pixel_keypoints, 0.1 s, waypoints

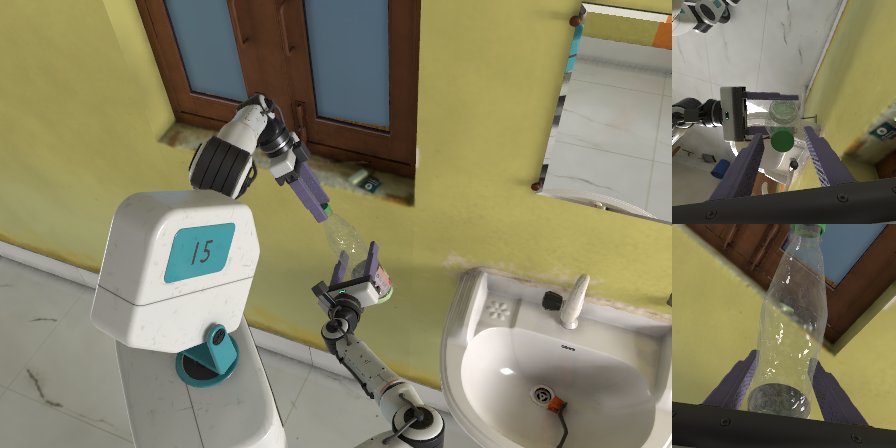R 54 67 1492, 19 -63 75, 85 -28 -45, 70. L -31 -37 1397, 50 72 48, 5 -58 81, 58. Camera 2195, -7 -65 -76

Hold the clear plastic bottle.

R513595499507548498537534500 L456412500496456487474492513
